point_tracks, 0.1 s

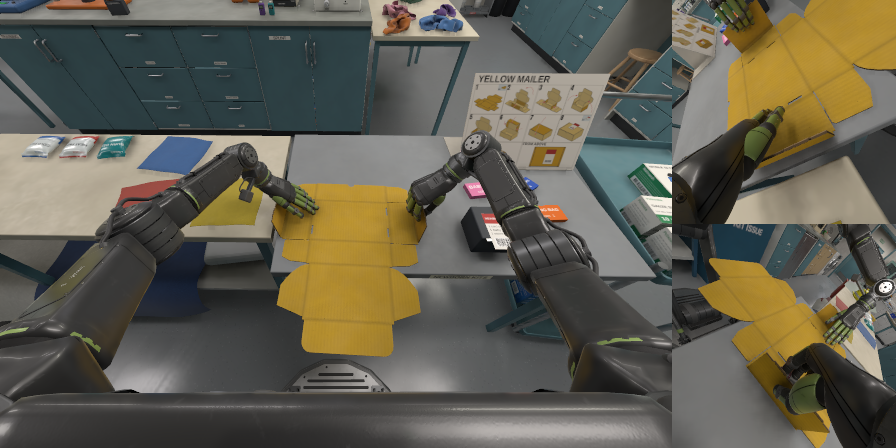R 243 -26 721, 2 57 82, -96 24 -14, 0, tips 18 42 123, 23 57 125, 5 52 123, -11 50 120, -28 53 109. L -171 -33 790, -20 59 78, -97 -3 -23, 31, tips 55 -104 75, 27 -143 97, 6 -157 98, -18 -145 97, -40 -122 85. Base. Head 0 54. Camera 1429, 0 -59 -81
0: (432.5, 184.6, 0.622)
1: (423.3, 213.0, 0.722)
2: (416.9, 214.7, 0.719)
3: (0.018, 0.042, 0.123)
4: (0.023, 0.057, 0.125)
5: (0.005, 0.052, 0.123)
6: (-0.011, 0.050, 0.120)
7: (-0.028, 0.053, 0.109)
10: (282.0, 185.4, 0.696)
11: (272.1, 212.0, 0.784)
12: (288.8, 212.6, 0.796)
13: (0.055, -0.104, 0.075)
14: (0.027, -0.143, 0.097)
15: (0.006, -0.157, 0.098)
16: (-0.018, -0.145, 0.097)
17: (-0.040, -0.122, 0.085)
base: (0.000, 0.000, 0.000)
head: (-0.001, 0.944)

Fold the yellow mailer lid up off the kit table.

0: (432.1, 184.3, 0.623)
1: (423.1, 212.8, 0.723)
2: (416.7, 214.5, 0.720)
3: (0.013, 0.065, 0.111)
4: (0.020, 0.039, 0.117)
5: (0.005, 0.050, 0.122)
10: (283.6, 188.0, 0.703)
11: (272.3, 214.1, 0.789)
12: (288.2, 215.1, 0.802)
15: (0.004, -0.154, 0.100)
